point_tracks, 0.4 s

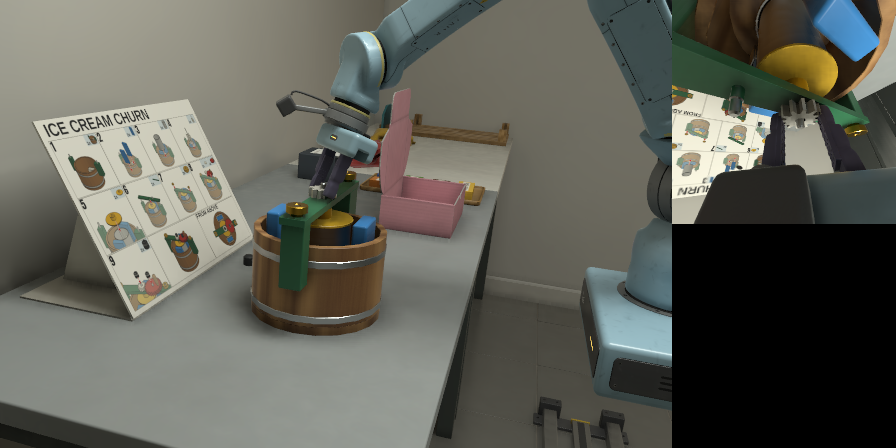R -25 -61 959, -40 91 9, 47 29 -83, 33. Base. Camera 407, 7 -96 -28
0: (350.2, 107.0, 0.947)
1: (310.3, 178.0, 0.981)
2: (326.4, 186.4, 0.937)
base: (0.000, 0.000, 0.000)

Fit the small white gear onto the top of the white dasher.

0: (350.1, 109.2, 0.948)
1: (311.6, 180.8, 0.977)
2: (324.6, 187.7, 0.941)
